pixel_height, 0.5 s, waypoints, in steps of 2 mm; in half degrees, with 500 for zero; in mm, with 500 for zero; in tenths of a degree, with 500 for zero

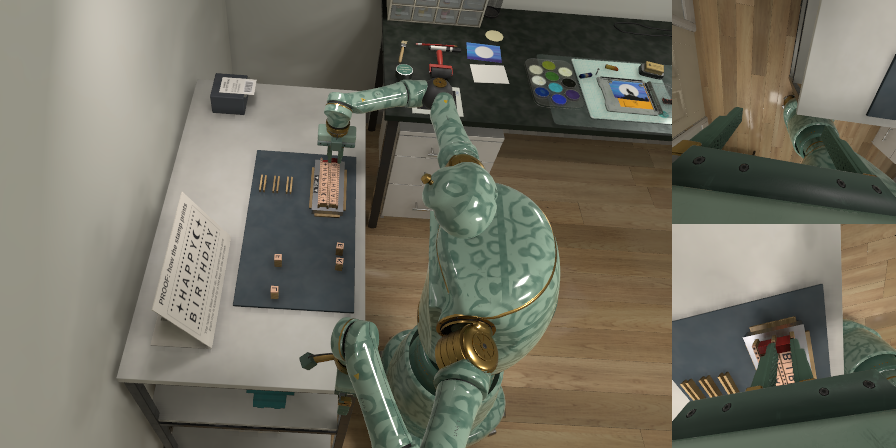R 82 1283 1193, 0 100 -1, 100 0 -3, 19. L 98 1154 437, 0 100 1, 11 -1 99, 110. Base. Camera 2165, 5 80 59, 100 -7 0

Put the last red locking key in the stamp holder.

R334158441500500501515 L344381506 B500500500
